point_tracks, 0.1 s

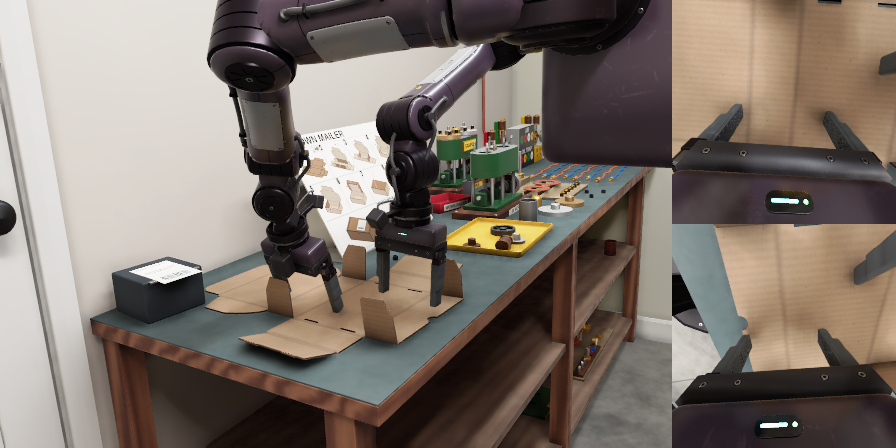R 123 113 1028, 1 96 27, -79 -16 60, 90. L -46 127 1076, 24 83 51, 78 15 -60, 110. Base. Camera 397, -6 -97 -24
0: (409.8, 221.5, 0.995)
1: (437.1, 298.0, 0.995)
2: (380.9, 283.2, 1.061)
10: (290.4, 239.6, 1.014)
11: (338.1, 303.7, 1.037)
12: (282.0, 287.2, 1.115)
base: (0.000, 0.000, 0.000)

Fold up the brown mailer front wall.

0: (418.1, 231.1, 0.989)
1: (446.0, 308.0, 0.989)
2: (388.8, 292.8, 1.054)
10: (292.1, 244.3, 1.014)
11: (338.6, 308.8, 1.038)
12: (282.4, 290.6, 1.115)
